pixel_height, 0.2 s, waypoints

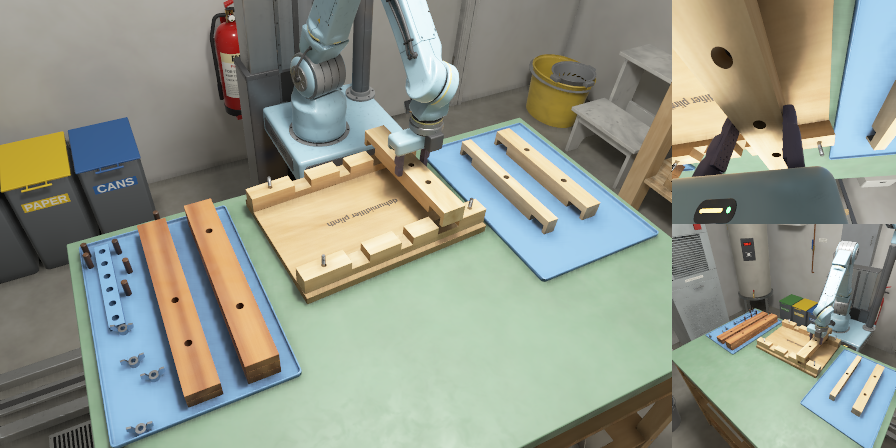R 184 716 935, 0 100 0, 89 0 45, 50. Base. Camera 821, 0 69 72, 100 0 0

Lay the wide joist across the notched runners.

R420164100500500500490
